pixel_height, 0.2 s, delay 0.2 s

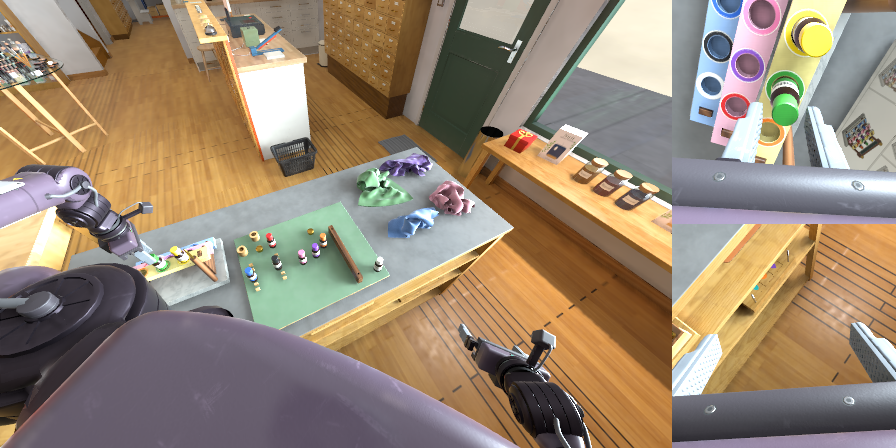R 370 599 106, 27 77 59, 91 0 -41, 110. L -556 583 331, 0 100 1, 65 0 -76, 36. Base. Camera 793, 0 79 61, 100 0 0

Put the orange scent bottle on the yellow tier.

R488340193 L158243235500500500499 B500500500
